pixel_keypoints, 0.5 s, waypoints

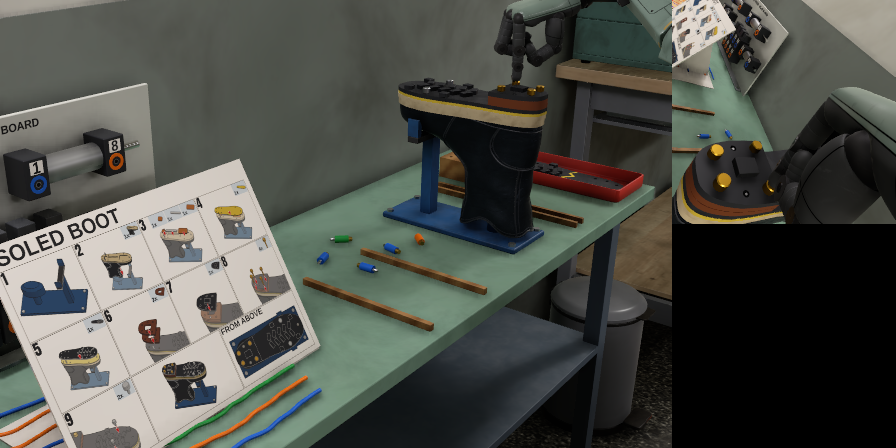R 328 -275 1615, -26 91 32, -95 -17 -27, 0, tips 27 53 96, 23 57 149, 8 53 90, -13 48 80. Base. Camera 1453, 0 -93 -38

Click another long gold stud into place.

R726174474708277475697273475t501500500i500500500m500500500r500500500 B500500500
